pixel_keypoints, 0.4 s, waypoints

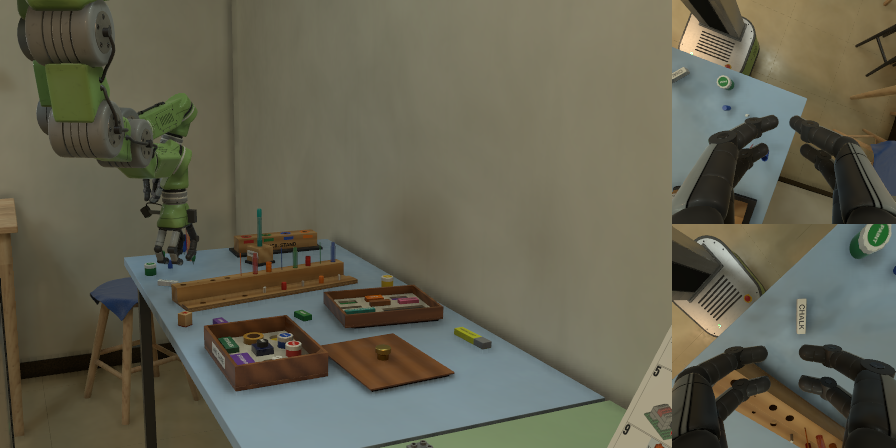R -383 94 1905, 0 98 22, 27 -21 94, 30, tips 18 -23 130, 18 23 130, -18 23 130, -18 -23 130. L -497 -71 2175, -27 96 5, -66 -23 71, 11, tips 18 13 147, 18 -14 147, -18 -26 147, -18 28 147. Base. Camera 572, 1 -98 -21

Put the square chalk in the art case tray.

R340484500336562498347552502t500500500i500500500m500500500r500499500 L332398500317459500323462500t500499500i500500500m500500500r500499501 B478543500
